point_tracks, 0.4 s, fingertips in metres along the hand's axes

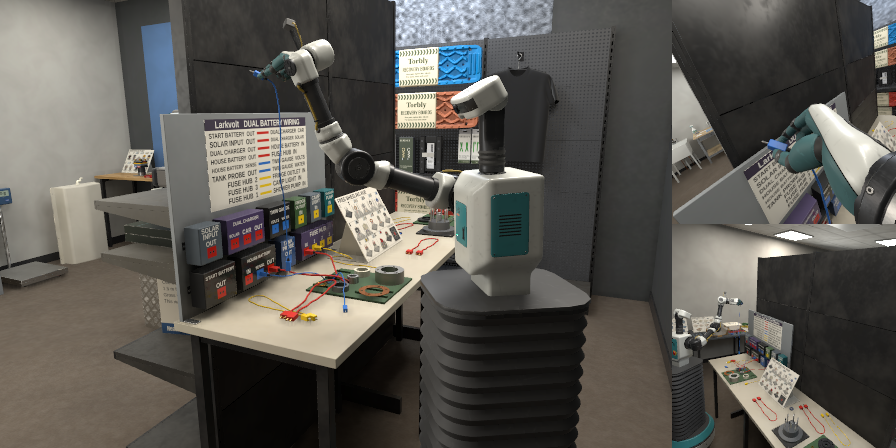R -214 -437 1440, -85 38 36, 9 -57 82, 3, tips 16 34 124, 16 58 125, 7 45 62, -10 43 55, -22 42 51. Base. Camera 1453, -2 -98 -21
0: (295.6, 52.8, 1.398)
1: (260.9, 74.6, 1.431)
2: (262.5, 72.1, 1.450)
3 thumb: (0.016, 0.034, 0.124)
4 index: (0.016, 0.058, 0.125)
5 middle: (0.007, 0.045, 0.062)
6 ring: (-0.010, 0.043, 0.055)
7 little: (-0.022, 0.042, 0.051)
base: (0.000, 0.000, 0.000)

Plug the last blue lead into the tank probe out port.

0: (295.6, 52.8, 1.398)
1: (260.9, 74.4, 1.432)
2: (262.3, 72.2, 1.448)
3 thumb: (0.017, 0.044, 0.122)
4 index: (0.017, 0.048, 0.122)
6 ring: (-0.011, 0.043, 0.056)
7 little: (-0.021, 0.042, 0.051)
